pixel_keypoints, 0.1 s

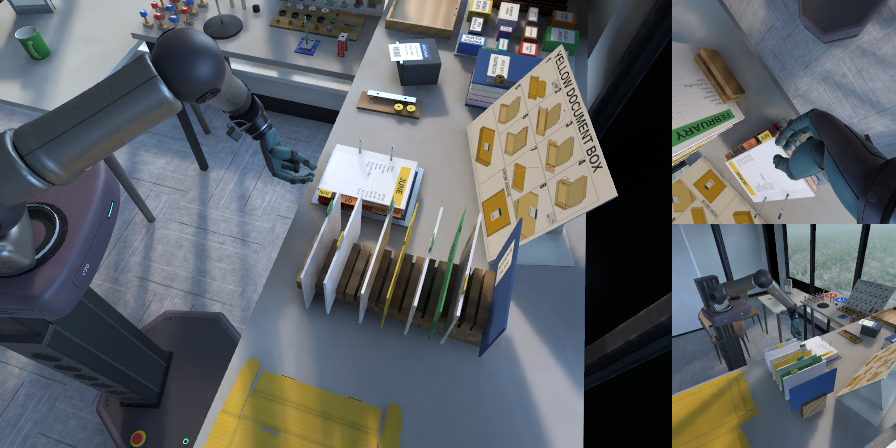R -62 -124 1034, 95 30 8, -28 73 62, 12, tips 15 34 124, 24 61 125, 6 61 125, -10 40 66, -21 39 59. Base. Camera 882, -2 -54 -84

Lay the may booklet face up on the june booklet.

R424388455479395461476409457t500506498i499497499m500498499r500501499l500501499 B500500500
